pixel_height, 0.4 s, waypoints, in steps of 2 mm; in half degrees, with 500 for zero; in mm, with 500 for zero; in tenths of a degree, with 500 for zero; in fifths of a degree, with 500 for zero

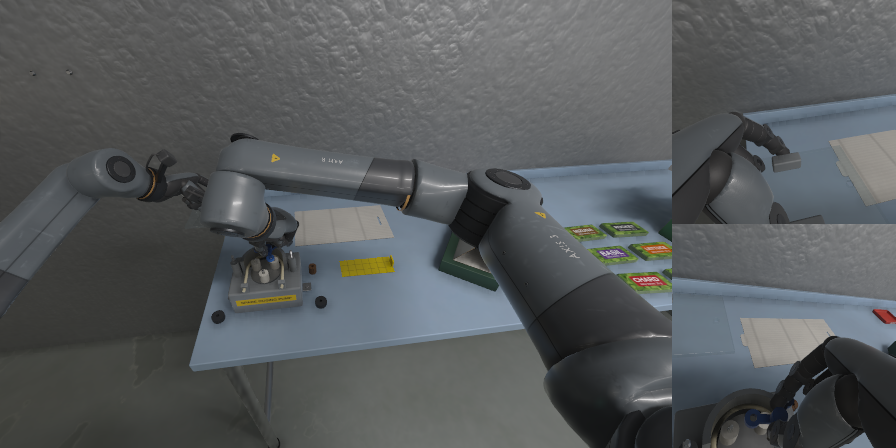R -141 396 411, -25 96 11, 54 5 84, 1, tips 16 34 123, 25 59 124, 6 45 64, -14 42 57. L -276 373 520, 56 82 8, 21 -6 -98, 51, tips 17 -2 124, 28 -94 125, 6 -45 64, -14 -43 56. Base. Head -14 39. Camera 1402, 0 63 78, 100 0 0

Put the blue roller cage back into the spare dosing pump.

R264254491501505500499t502510497i499490496m500500500r500500500 L217206515501499500485t502479500i498522501m500500500r500500500 B500500500 E500500
